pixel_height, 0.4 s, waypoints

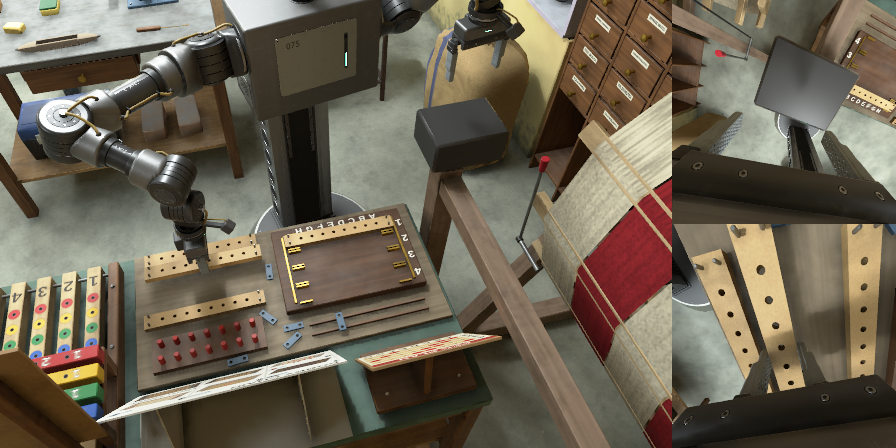R -341 1074 756, 0 100 0, 24 0 -97, 36. L 294 734 1038, 0 100 0, -92 0 -40, 110. Base. Camera 1129, -1 78 63, 100 2 0

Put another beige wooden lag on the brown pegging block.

R268246084500500502491 L472067395 B500500500
